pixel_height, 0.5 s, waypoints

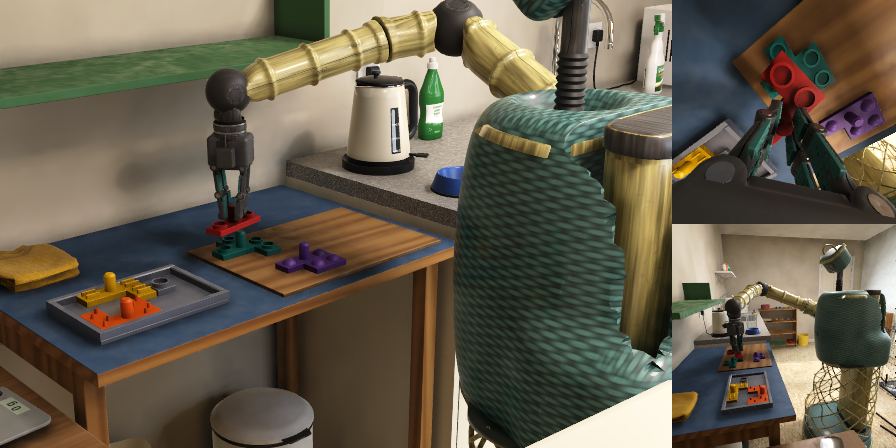R -200 587 1821, 0 100 1, 99 0 -15, 17. Camera 709, 0 32 95, 100 0 0

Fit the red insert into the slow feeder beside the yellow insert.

R202218122500396500483
